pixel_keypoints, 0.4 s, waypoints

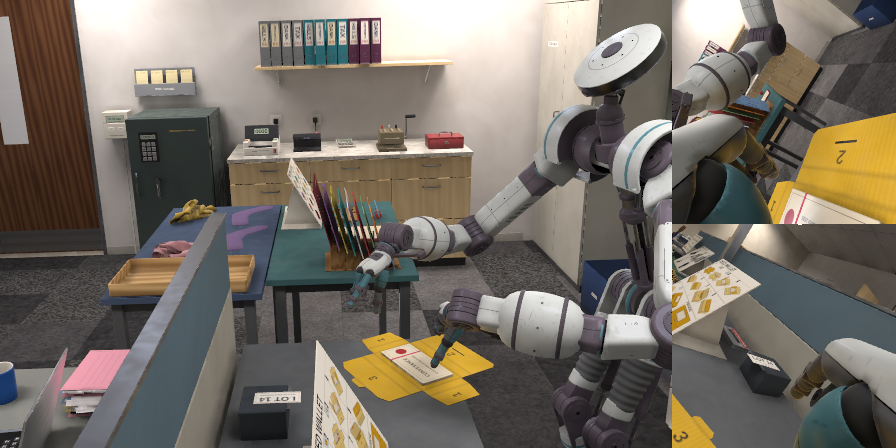R 80 232 1894, -24 97 -7, -56 -20 -81, 85, tips 21 -13 152, 22 129 153, 8 54 93. L 268 315 1778, -34 76 55, -17 52 -83, 83, tips 22 14 152, 22 -124 154, 9 -54 93. Base. Camera 1714, -3 -96 -28

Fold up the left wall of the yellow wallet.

R537559500538623502516618498t500500500i501500500m500500500 L630625484619699480601653480t500500500i500495498m500500499 B500500500
